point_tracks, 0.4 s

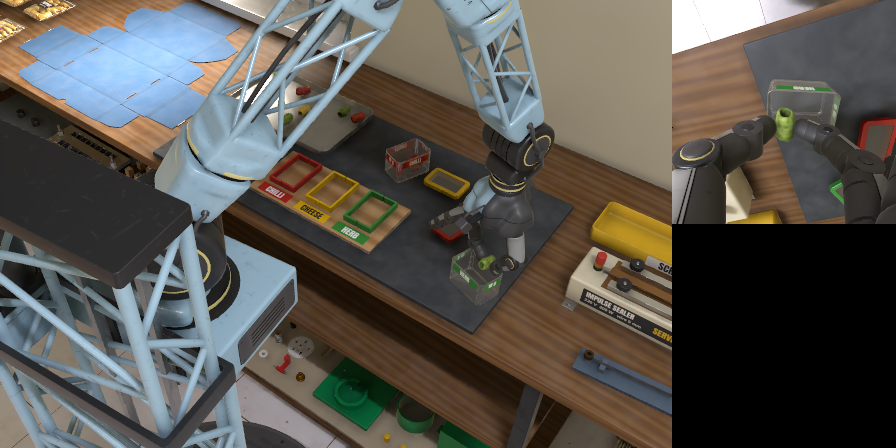R 275 60 1370, -1 70 71, -56 -60 58, 16, tips 0 -20 176, 30 116 164, 0 19 178, -30 117 163. Base. Camera 1119, 0 -71 -70
0: (499.9, 208.7, 1.285)
1: (495.6, 262.8, 1.360)
2: (482.1, 250.3, 1.381)
3: (0.000, -0.020, 0.176)
4: (0.030, 0.116, 0.164)
5: (0.000, 0.019, 0.178)
6: (-0.030, 0.117, 0.163)
base: (0.000, 0.000, 0.000)

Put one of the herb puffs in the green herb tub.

0: (499.0, 210.0, 1.287)
1: (493.9, 263.2, 1.364)
2: (482.0, 252.1, 1.382)
3: (0.000, -0.018, 0.175)
5: (0.000, 0.017, 0.177)
6: (-0.030, 0.116, 0.163)
